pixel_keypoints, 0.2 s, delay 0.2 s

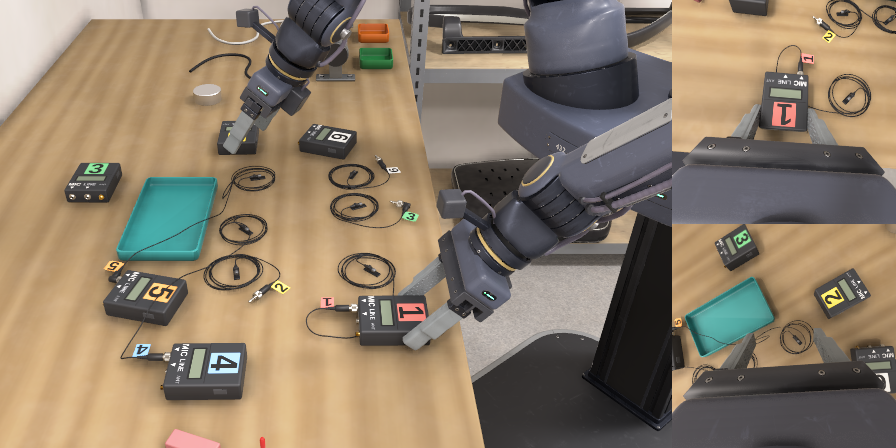R -131 -138 1045, -50 63 60, 38 -46 80, 84. L 91 109 824, -65 62 44, -1 -58 81, 64. Camera 586, 0 -81 -58

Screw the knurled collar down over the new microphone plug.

R419277511371356558431334521 L650545500572606496579671505
